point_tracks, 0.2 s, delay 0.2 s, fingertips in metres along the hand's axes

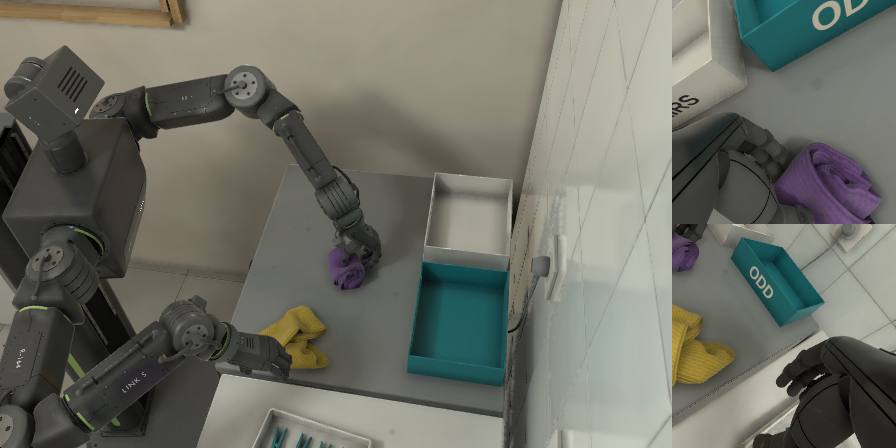R -127 253 1161, 6 66 75, 99 -14 5, 44, tips 12 11 104, 18 67 105, 3 68 106, -10 68 102, -23 70 92. L 47 87 1435, -27 68 68, -95 -9 -29, 33, tips 12 -14 104, 18 -60 105, 3 -60 105, -11 -60 102, -23 -62 92. Base. Camera 1160, -6 -66 -75
0: (252.7, 329.4, 1.071)
1: (245.1, 368.9, 1.159)
2: (281.1, 363.2, 1.162)
3 thumb: (0.012, 0.011, 0.104)
4 index: (0.018, 0.067, 0.105)
5 middle: (0.003, 0.068, 0.106)
6 ring: (-0.010, 0.068, 0.102)
7 little: (-0.023, 0.070, 0.092)
10: (373.6, 225.1, 1.354)
11: (344.9, 261.7, 1.427)
12: (367.9, 263.4, 1.443)
13 thumb: (0.012, -0.014, 0.104)
14 index: (0.018, -0.060, 0.105)
15 middle: (0.003, -0.060, 0.105)
16 ring: (-0.011, -0.060, 0.102)
17 little: (-0.023, -0.062, 0.092)
base: (0.000, 0.000, 0.000)

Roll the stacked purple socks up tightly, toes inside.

0: (253.0, 329.6, 1.071)
1: (245.3, 369.0, 1.159)
2: (281.4, 363.4, 1.162)
10: (363.4, 226.8, 1.350)
11: (344.9, 264.6, 1.434)
12: (373.3, 262.4, 1.442)
13 thumb: (0.013, -0.011, 0.104)
14 index: (0.018, -0.067, 0.105)
15 middle: (0.003, -0.067, 0.105)
16 ring: (-0.011, -0.067, 0.102)
17 little: (-0.023, -0.069, 0.092)
